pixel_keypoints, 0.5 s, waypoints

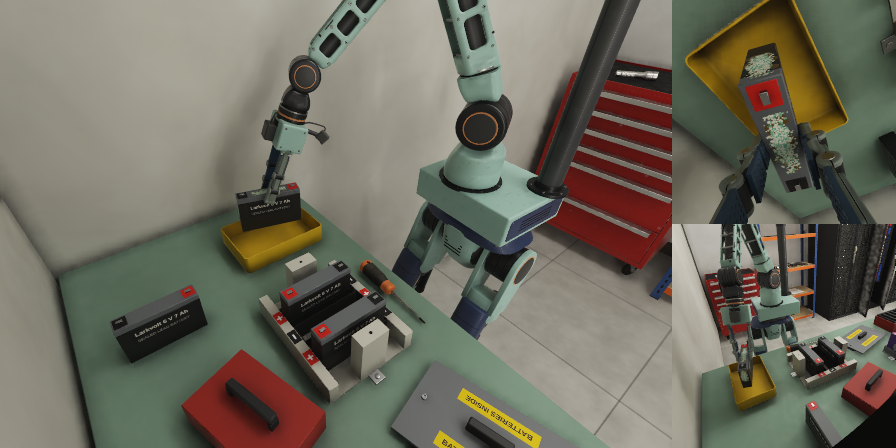R -162 -81 897, -34 82 46, 36 57 -74, 33. Base. Camera 636, 0 -80 -61

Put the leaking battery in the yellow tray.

R449411536434471520436478547 B500500500
